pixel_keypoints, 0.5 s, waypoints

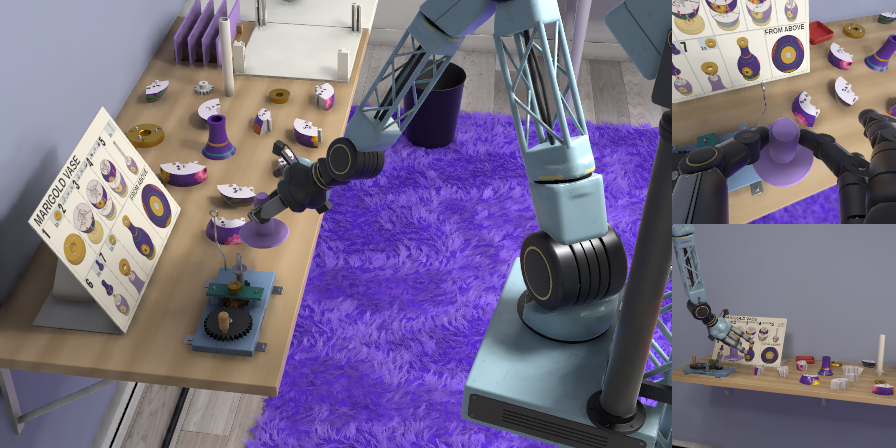R -146 -35 2075, -66 31 69, 48 -52 70, 29, tips 0 -27 175, 30 95 176, 0 25 178, -30 95 176. Base. Camera 1388, 0 -80 -60

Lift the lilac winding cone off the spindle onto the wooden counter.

R480468544440500547449488541t500513496i500500500m500479493r500500500
